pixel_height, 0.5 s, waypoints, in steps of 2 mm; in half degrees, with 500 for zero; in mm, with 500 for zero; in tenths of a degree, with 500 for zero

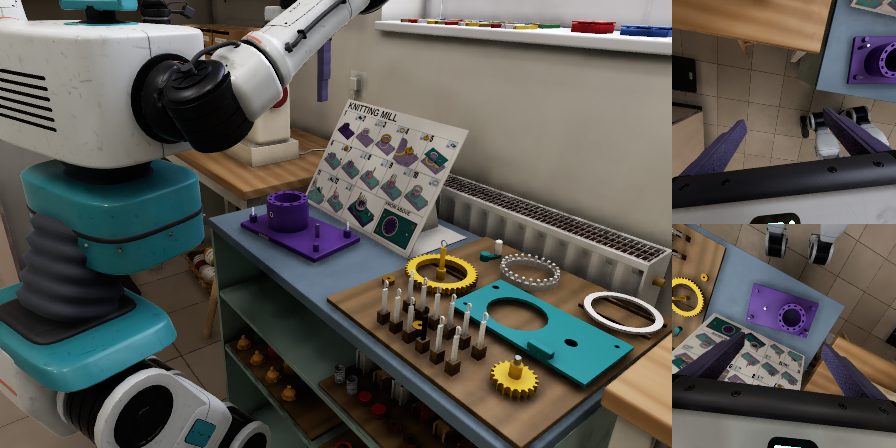R -82 184 1093, 0 100 0, -82 0 58, 128. L -413 230 1244, 0 100 0, 82 0 -58, 128. Base. Camera 1236, 1 41 91, 100 -1 0

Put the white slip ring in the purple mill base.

R294090527500500500500 L164097504500500500500 B513500477
